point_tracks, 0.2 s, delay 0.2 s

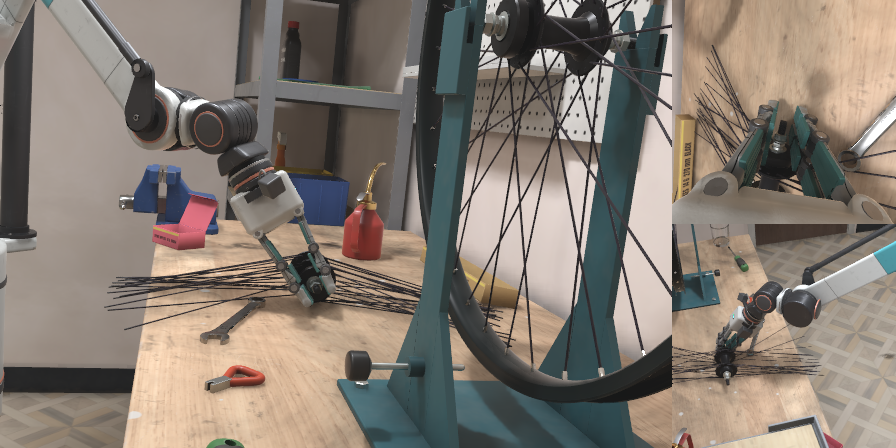R -30 84 981, 49 87 0, -87 49 -3, 23. Camera 275, 10 -98 -15
0: (270.2, 208.4, 0.981)
1: (326.7, 276.5, 0.981)
2: (299.4, 292.0, 0.980)

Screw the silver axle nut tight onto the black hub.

0: (236.6, 239.5, 0.982)
1: (314.1, 279.7, 0.979)
2: (306.4, 292.0, 0.981)
